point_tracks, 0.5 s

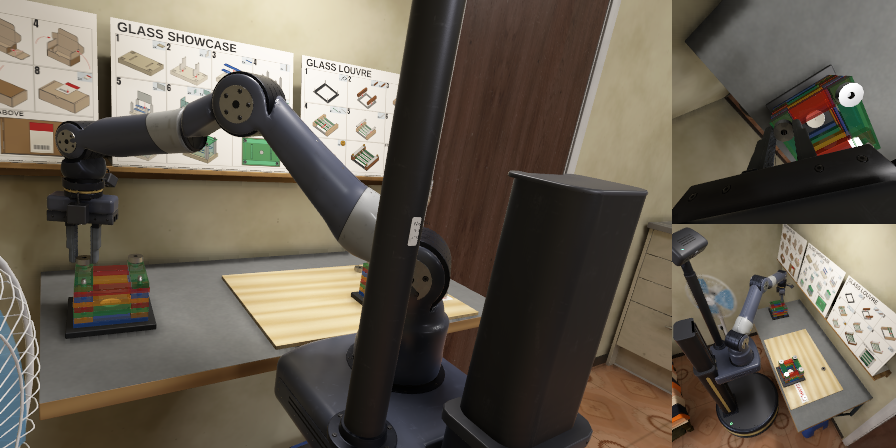R -489 62 883, -14 96 26, 97 7 24, 26. Base. Camera 463, 14 -96 -26
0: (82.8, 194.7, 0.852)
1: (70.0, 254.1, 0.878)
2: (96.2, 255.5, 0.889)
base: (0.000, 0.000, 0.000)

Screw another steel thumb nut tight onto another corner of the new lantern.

0: (82.7, 194.8, 0.852)
1: (80.4, 251.7, 0.896)
2: (85.3, 258.1, 0.870)
